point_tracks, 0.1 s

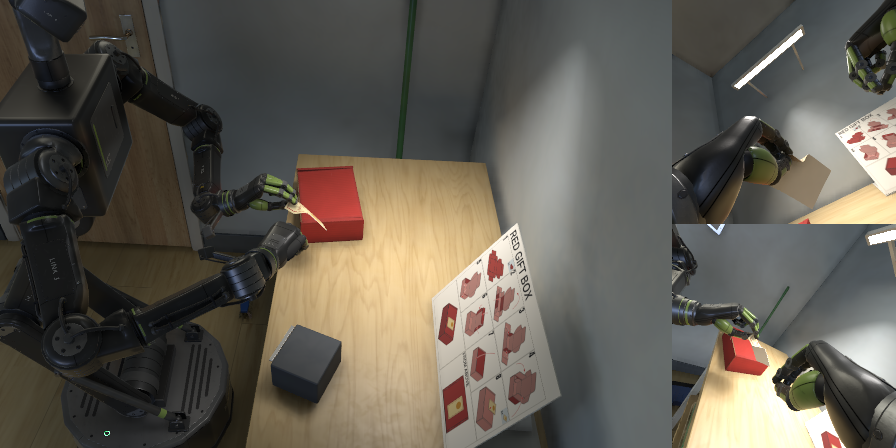R -102 55 1269, 20 30 93, 38 -90 21, 0, tips 16 43 122, 24 51 126, 6 49 125, -10 42 60, -21 40 55. L -108 -50 1422, 96 27 12, -28 71 65, 0, tips 15 -46 121, 22 -58 125, 4 -54 124, -10 -40 66, -21 -39 60. Base. Camera 1888, 2 -74 -67
0: (270.6, 232.6, 1.157)
1: (285.7, 252.7, 1.267)
2: (289.4, 244.2, 1.271)
3: (0.016, 0.043, 0.122)
4: (0.024, 0.051, 0.126)
5: (0.006, 0.049, 0.125)
6: (-0.010, 0.042, 0.060)
7: (-0.021, 0.040, 0.055)
10: (241.6, 188.2, 1.408)
11: (289.1, 205.1, 1.429)
12: (291.1, 199.1, 1.416)
13: (0.015, -0.046, 0.121)
14: (0.022, -0.058, 0.125)
15: (0.004, -0.054, 0.124)
16: (-0.010, -0.040, 0.066)
17: (-0.021, -0.039, 0.060)
base: (0.000, 0.000, 0.000)

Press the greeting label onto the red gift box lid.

0: (269.9, 232.1, 1.157)
1: (285.1, 252.3, 1.267)
2: (288.8, 243.7, 1.271)
3: (0.016, 0.044, 0.122)
4: (0.024, 0.049, 0.125)
6: (-0.010, 0.042, 0.059)
7: (-0.021, 0.040, 0.054)
10: (241.1, 187.8, 1.408)
11: (288.7, 204.7, 1.429)
12: (290.6, 198.6, 1.416)
13: (0.015, -0.050, 0.120)
14: (0.021, -0.055, 0.124)
15: (0.004, -0.052, 0.123)
16: (-0.010, -0.041, 0.066)
17: (-0.021, -0.039, 0.059)
base: (-0.002, 0.035, 0.090)
